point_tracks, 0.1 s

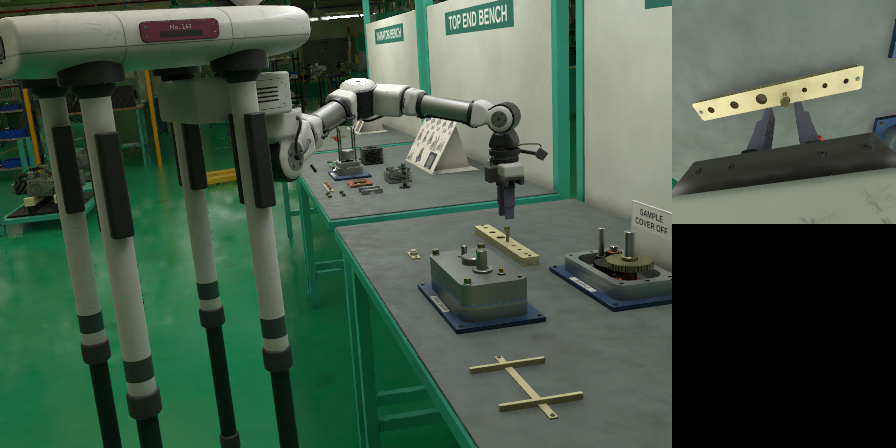R 403 -28 1658, 9 97 24, 15 22 -96, 28. Base. Camera 1309, -9 -97 -23
0: (503.8, 160.9, 1.629)
1: (501.4, 209.0, 1.681)
2: (509.3, 213.2, 1.634)
base: (0.000, 0.000, 0.000)

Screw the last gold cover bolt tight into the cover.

0: (504.5, 163.9, 1.630)
1: (502.0, 211.9, 1.682)
2: (509.9, 216.2, 1.635)
